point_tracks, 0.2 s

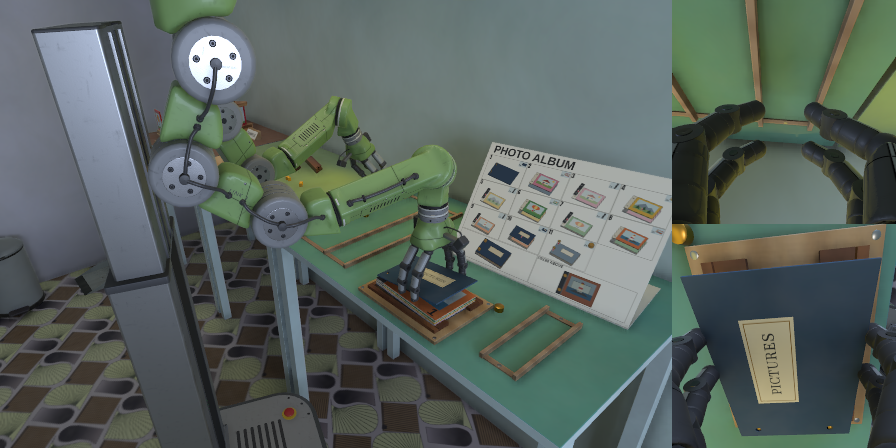R 209 118 948, 10 89 45, -84 32 -44, 120, tips 17 -67 147, 18 68 147, -18 71 146, -18 -65 148. L 119 -158 1411, 44 63 64, -62 -30 72, 30, tips 18 23 147, 18 -23 146, -18 -23 146, -18 23 146. Base. Camera 611, -5 -89 -46
0: (432.2, 228.6, 0.894)
1: (456.0, 266.3, 0.978)
2: (407.4, 290.6, 0.917)
3: (0.017, -0.067, 0.147)
4: (0.018, 0.068, 0.147)
5: (-0.018, 0.071, 0.146)
6: (-0.018, -0.065, 0.148)
10: (357.0, 145.5, 1.335)
11: (367.1, 171.8, 1.429)
12: (377.8, 175.2, 1.393)
13: (0.018, 0.023, 0.147)
14: (0.018, -0.023, 0.146)
15: (-0.018, -0.023, 0.146)
16: (-0.018, 0.023, 0.146)
base: (0.000, 0.000, 0.000)

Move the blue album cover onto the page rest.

0: (444.1, 221.8, 0.864)
1: (477.3, 261.4, 0.923)
2: (430.6, 280.6, 0.913)
3: (0.018, -0.055, 0.150)
4: (0.018, 0.049, 0.151)
5: (-0.018, 0.048, 0.151)
6: (-0.018, -0.051, 0.150)
10: (358.2, 146.8, 1.323)
11: (368.1, 174.9, 1.413)
12: (374.0, 181.5, 1.373)
13: (0.018, 0.023, 0.146)
